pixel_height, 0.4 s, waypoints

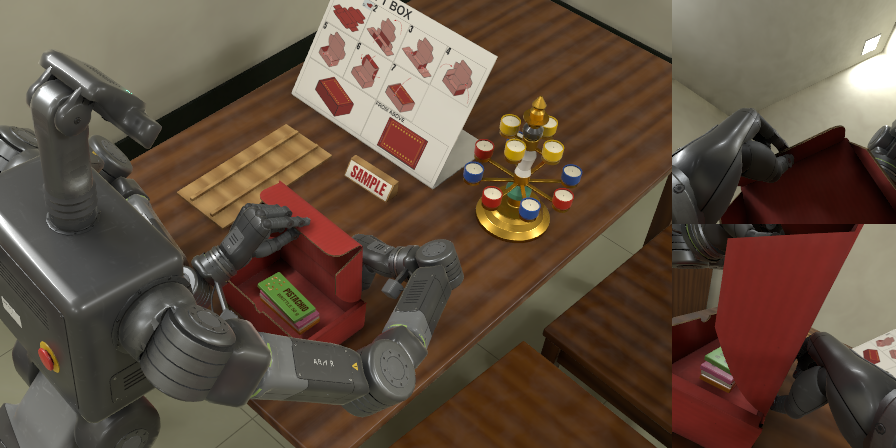R 66 1415 1227, -48 88 8, -65 -41 64, 27, tips 15 18 124, 15 76 126, 6 43 74, -10 41 66, -22 39 59. L 0 1246 1203, 86 16 48, -11 99 -12, 0, tips 15 -40 123, 17 -51 126, 7 -45 63, -10 -43 56, -22 -42 51. Base. Camera 1468, 3 72 69, 100 -5 0

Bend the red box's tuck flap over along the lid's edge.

R335279052500500500499t500500500i501500499m500500499r500500500l500500500 L302228208500500501500t503471485i507534480m500501501r500500500l501500500 B500500500
